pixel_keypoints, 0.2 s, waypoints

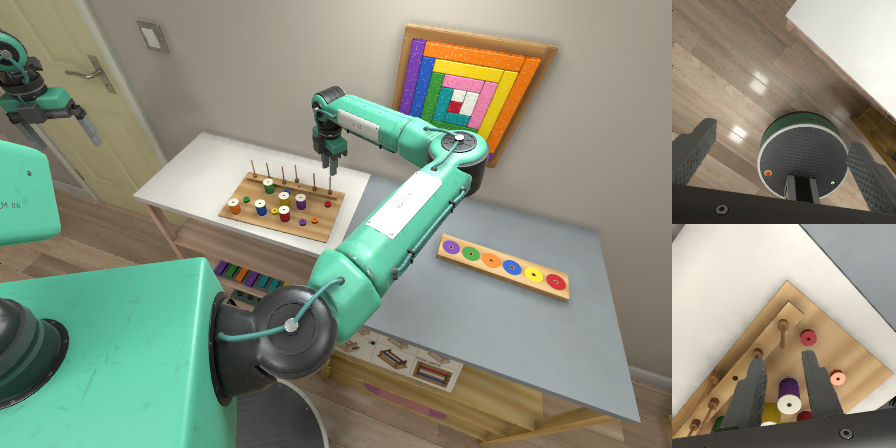R -20 -170 938, -2 63 78, 56 65 -51, 30. L -634 -194 734, -2 63 77, 98 -12 13, 110. Base. Camera 753, 2 -63 -77

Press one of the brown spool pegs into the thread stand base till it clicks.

R495369513490410513497425511 L196304499263373499204380500 B500500500
